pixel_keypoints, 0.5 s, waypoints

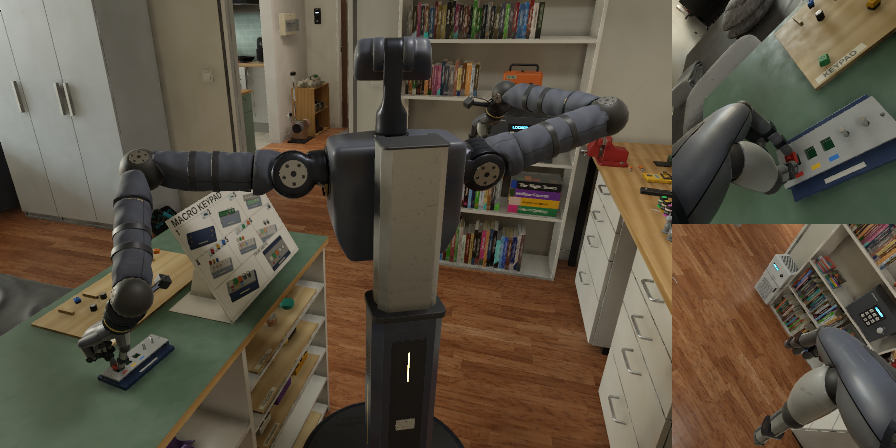R 467 -246 1559, 2 91 41, -14 -40 90, 96, tips 15 -12 123, 21 106 124, 4 106 125, -13 107 122, -28 104 102. L -465 292 1003, 1 91 41, 93 14 -34, 2, tips 15 -34 124, 16 -57 125, 7 -45 62, -11 -43 56, -22 -42 51. Base. Camera 714, -2 -91 -41

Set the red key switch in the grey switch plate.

R644332500 L268630497283702498277700496t503488496i502511496m500500500r500500500l501501501 B501500500
